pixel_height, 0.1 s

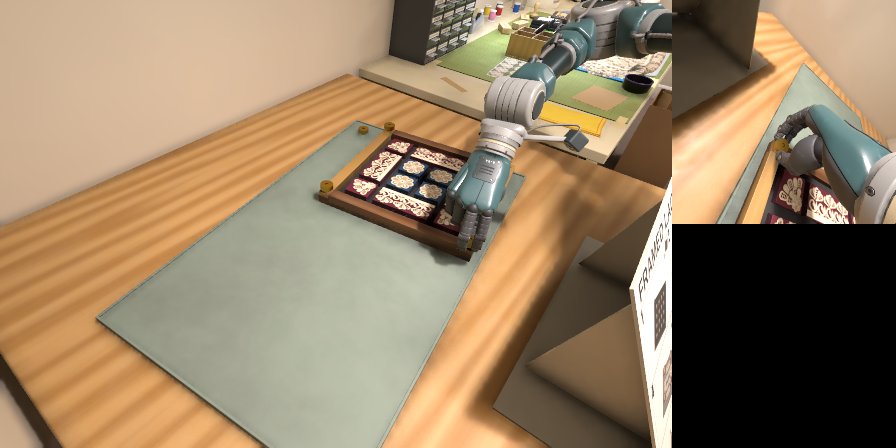R 241 473 509, -3 100 -4, -50 -5 -86, 13, tips 11 35 123, 26 61 125, 7 65 126, -10 43 56, -22 42 51. Base. Camera 522, 2 66 75, 100 -3 0

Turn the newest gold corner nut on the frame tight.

R471236050501498500487t511519493i497490496m499488495r500500500l501499501 B500500500
